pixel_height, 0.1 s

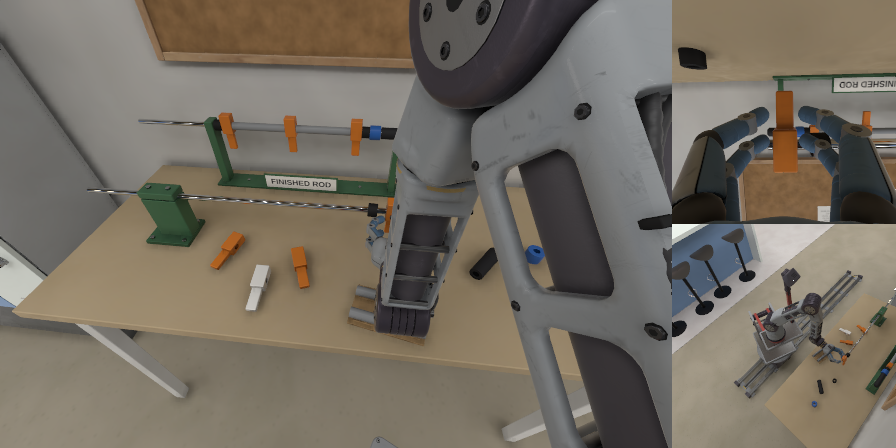R 130 454 457, 12 26 96, -99 0 13, 31, tips 19 -23 145, 18 24 145, -18 26 146, -18 -26 146. Base. Head 30 44. Camera 561, 0 69 72, 100 0 0

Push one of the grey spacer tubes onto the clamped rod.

R391231111498501502502t500499501i500499500m500498500r500502500 B500500500
